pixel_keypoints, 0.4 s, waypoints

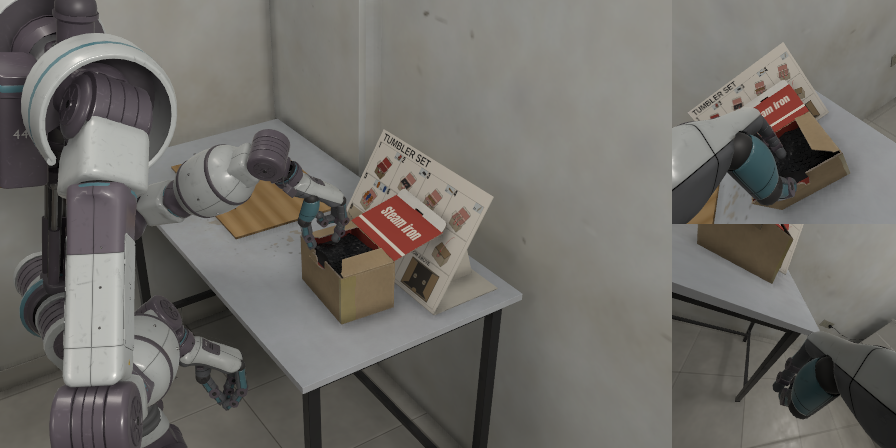R -235 362 1806, 2 86 52, 100 -6 6, 0, tips 18 52 149, 33 61 155, 5 64 155. L -27 31 1925, 0 87 50, -88 24 -40, 22, tips 21 -28 153, 22 -87 154, 9 -55 93. Base. Camera 1926, -1 -86 -52

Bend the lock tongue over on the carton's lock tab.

R383689500383756500393755500t502511496i499493496m501496497 L480462503480533508493525505t500500500i500500500m500500500 B500500500
